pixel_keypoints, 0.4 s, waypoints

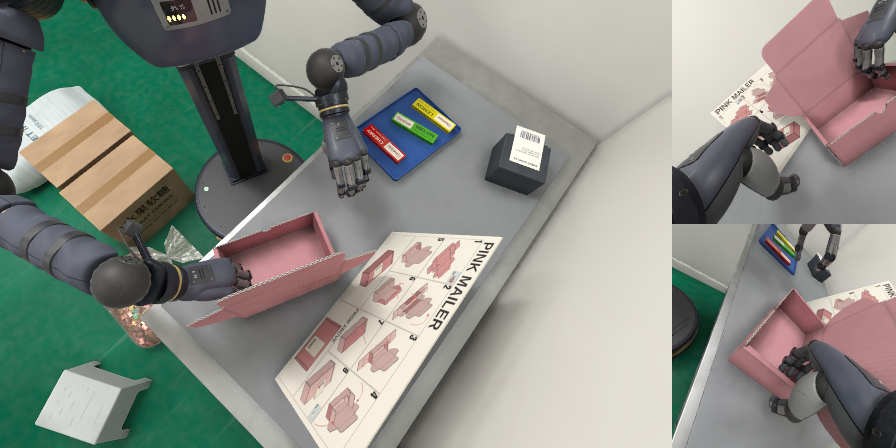R -228 126 672, -6 48 88, 90 -35 25, 39, tips 15 20 124, 21 74 125, 4 74 125, -13 74 122, -27 77 109. L 7 -88 704, 5 66 75, -30 -71 64, 45, tips 15 -17 124, 20 -77 125, 4 -77 125, -13 -78 121, -28 -80 109. Camera 1617, 7 -34 -94

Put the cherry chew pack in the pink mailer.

R340550370348588401384576393t500500500i500500500m500500500r500500500l500500500 L500366501498424501507452500t500500500i500500500m500500500l500500500
